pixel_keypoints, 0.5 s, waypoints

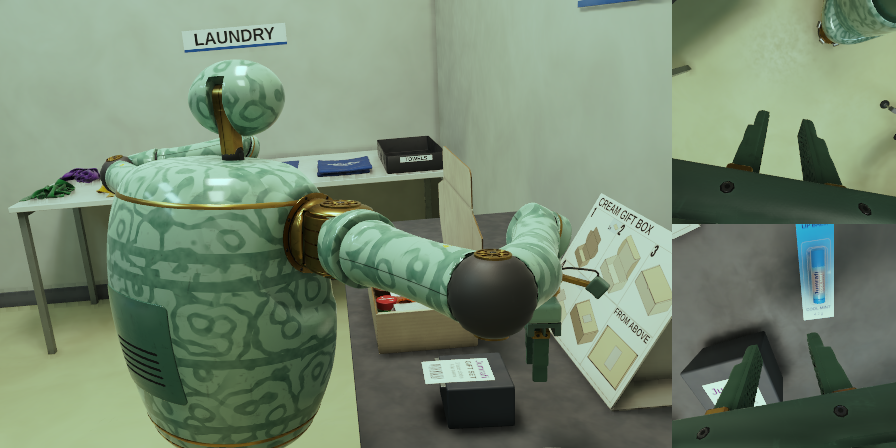R 306 215 1000, 7 96 27, -10 28 -96, 45. L -207 20 1598, 9 96 27, -70 25 -67, 30. Base. Camera 638, -8 -96 -27

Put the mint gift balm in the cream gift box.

R731651453724746456734781453 L409439500406516499424506502 B500500500
